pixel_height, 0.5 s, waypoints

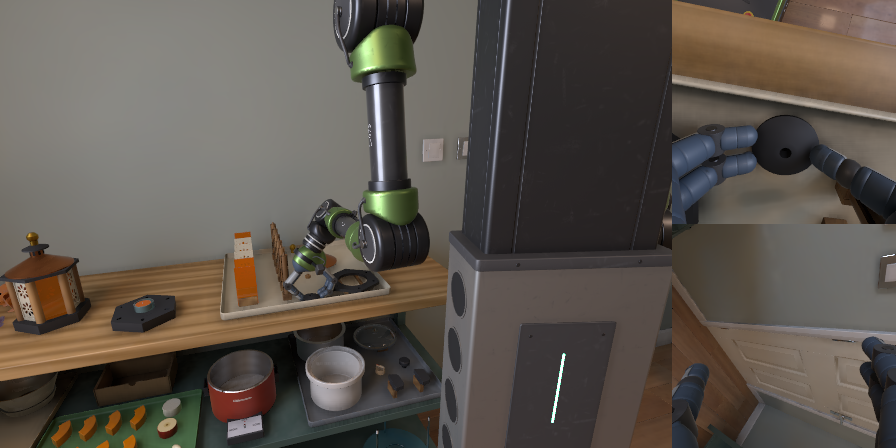R 552 241 1068, 9 54 84, 6 -84 53, 126, tips 0 -75 146, 12 74 147, -12 74 147. L -83 482 910, 0 100 0, -94 0 -33, 40, tips 0 29 130, 12 -28 131, -12 -28 131. Base. Camera 487, -1 29 96, 100 3 0

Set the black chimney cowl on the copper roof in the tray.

R524192247i500500500m500500500 L310293017500500499485t500496498i500504498m500504498 B500500500
